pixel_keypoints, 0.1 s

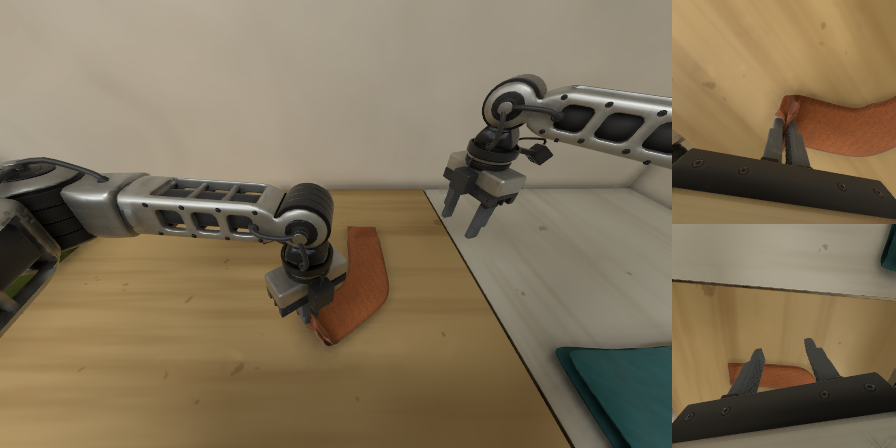R 242 -6 439, 0 77 64, 31 61 -73, 56. L -47 155 389, -6 79 61, 79 -34 51, 6. Base. Head 0 40. Camera 1226, 0 -76 -65

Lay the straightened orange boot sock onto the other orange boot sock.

L487546527487615511472627499 B500500500
